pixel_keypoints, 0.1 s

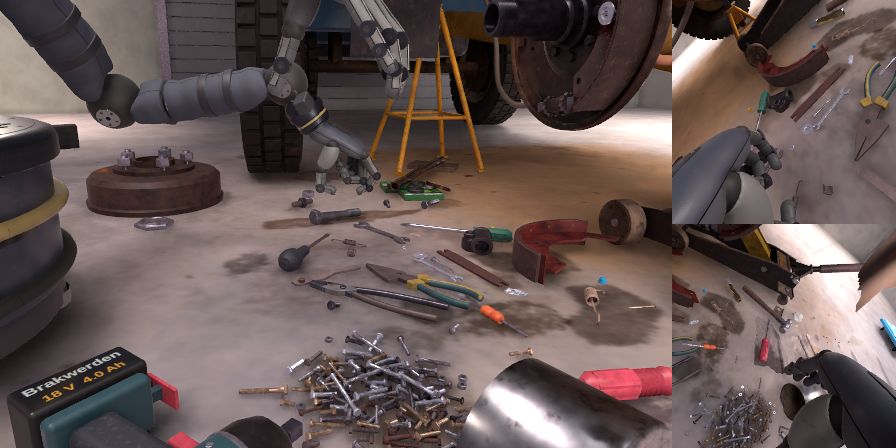R -2 -137 503, -1 96 29, 98 6 -17, 96, tips 15 -12 123, 21 106 124, 4 106 125, -13 107 122, -28 104 102. L 18 -49 925, -2 96 28, -99 3 -17, 21, tips 17 -22 106, 17 -72 108, 6 -44 74, -10 -40 66, -22 -39 59. Camera 327, 1 -96 -29

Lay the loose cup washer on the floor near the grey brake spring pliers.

R498113500 L534381507521480505545478510t500501500i500500500m500500500r500500500l500500500
